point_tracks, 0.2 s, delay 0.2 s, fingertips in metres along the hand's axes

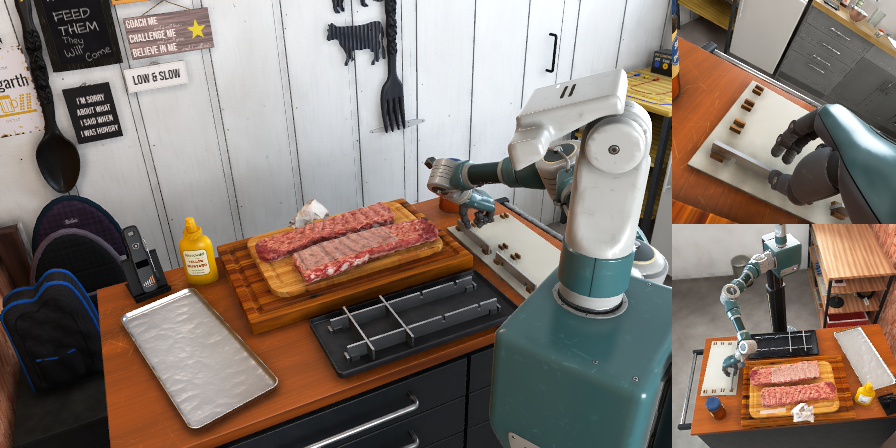R 365 -3 1523, 8 75 65, 93 -28 22, 13, tips 15 33 124, 24 61 125, 6 61 126, -10 40 66, -22 39 60. Base. Camera 826, -8 -87 -48
0: (476.1, 186.1, 1.445)
1: (466.8, 223.8, 1.519)
2: (477.8, 220.3, 1.527)
3 thumb: (0.015, 0.033, 0.124)
4 index: (0.024, 0.061, 0.125)
5 middle: (0.006, 0.061, 0.126)
6 ring: (-0.010, 0.040, 0.066)
7 little: (-0.022, 0.039, 0.060)
base: (0.000, 0.000, 0.000)

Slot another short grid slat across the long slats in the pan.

0: (475.9, 187.6, 1.447)
1: (466.6, 225.0, 1.522)
2: (477.5, 221.5, 1.529)
3 thumb: (0.015, 0.032, 0.124)
6 ring: (-0.010, 0.040, 0.065)
7 little: (-0.021, 0.039, 0.060)
